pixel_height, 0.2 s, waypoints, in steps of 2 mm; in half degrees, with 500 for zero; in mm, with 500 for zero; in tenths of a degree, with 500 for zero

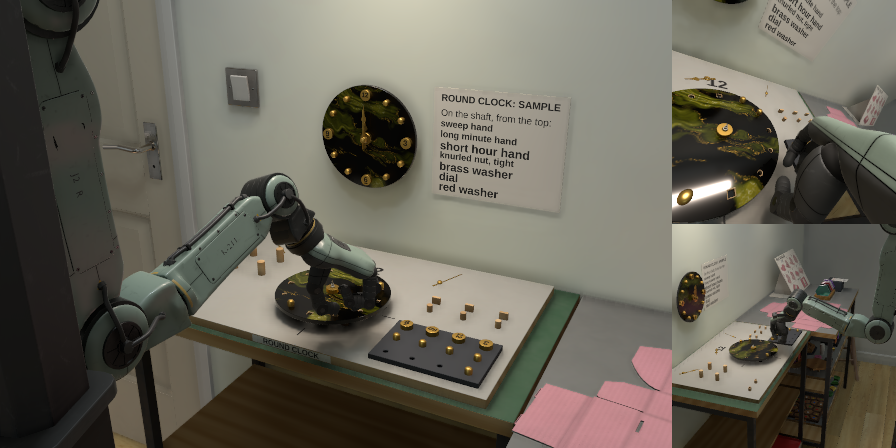R 2 605 1083, -1 100 0, 96 1 27, 7, tips 22 38 129, 24 75 130, 8 53 90, -14 48 79. Base. Camera 1517, -1 38 93, 100 2 0

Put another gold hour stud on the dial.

R367320456500500499501t500500500i500500500m500500499r500500500 B500500500
